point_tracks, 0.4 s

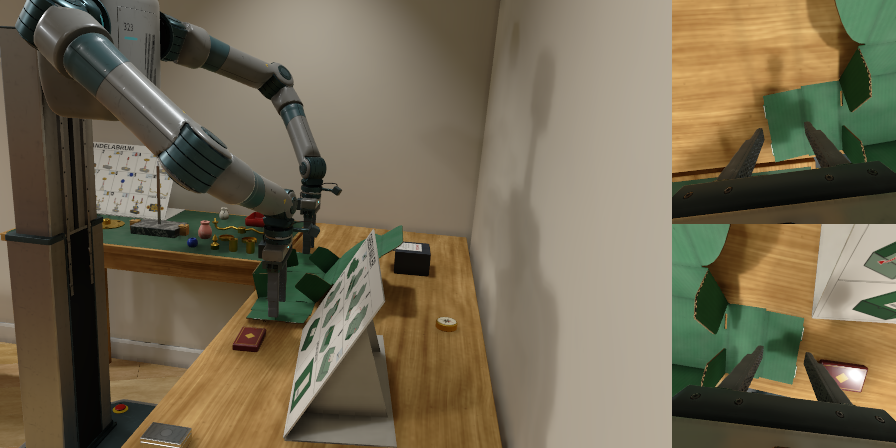R -145 197 1408, -5 95 31, -11 31 -94, 75. L -90 75 1871, -6 98 21, -11 20 -97, 75. Base. Camera 610, 6 -96 -26
0: (276.9, 257.7, 1.371)
1: (280.1, 294.8, 1.453)
2: (271.9, 311.8, 1.364)
10: (309.5, 210.0, 1.846)
11: (305.2, 249.5, 1.825)
12: (309.7, 242.6, 1.917)
base: (0.000, 0.000, 0.000)

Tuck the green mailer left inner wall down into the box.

0: (276.0, 266.2, 1.368)
1: (279.2, 302.9, 1.451)
2: (271.0, 320.4, 1.361)
10: (309.6, 215.0, 1.859)
11: (305.4, 254.4, 1.837)
12: (309.9, 247.3, 1.930)
